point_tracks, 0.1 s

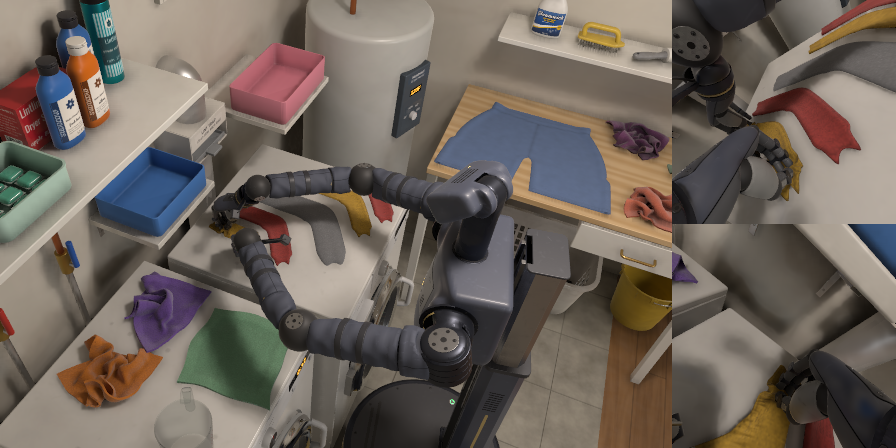R -338 7 1880, -8 69 72, -92 -33 21, 0, tips 16 44 121, 21 58 125, 4 57 124, -12 55 122, -27 57 109. L -244 101 1795, -6 68 73, 17 73 -66, 0, tips 16 -44 122, 21 -58 125, 4 -57 124, -12 -55 122, -28 -57 109. Base. Camera 2224, 6 -70 -71
0: (222.8, 197.2, 1.794)
1: (227.5, 226.5, 1.878)
2: (221.7, 224.3, 1.883)
3: (0.016, 0.044, 0.121)
4: (0.021, 0.058, 0.125)
5: (0.004, 0.057, 0.124)
6: (-0.012, 0.055, 0.122)
7: (-0.027, 0.057, 0.109)
10: (250.0, 230.0, 1.708)
11: (251.7, 260.2, 1.789)
12: (251.2, 254.9, 1.802)
13: (0.016, -0.044, 0.122)
14: (0.021, -0.058, 0.125)
15: (0.004, -0.057, 0.124)
16: (-0.012, -0.055, 0.122)
17: (-0.028, -0.057, 0.109)
base: (0.000, 0.000, 0.000)

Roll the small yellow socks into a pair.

0: (222.6, 197.3, 1.795)
1: (227.4, 226.6, 1.879)
2: (221.6, 224.5, 1.883)
3: (0.017, 0.052, 0.118)
4: (0.020, 0.051, 0.122)
5: (0.004, 0.054, 0.123)
6: (-0.012, 0.054, 0.122)
7: (-0.027, 0.056, 0.109)
10: (250.0, 230.2, 1.709)
11: (251.8, 260.3, 1.790)
12: (251.2, 255.1, 1.803)
13: (0.017, -0.054, 0.118)
14: (0.020, -0.049, 0.122)
15: (0.004, -0.055, 0.124)
16: (-0.012, -0.054, 0.122)
17: (-0.028, -0.055, 0.109)
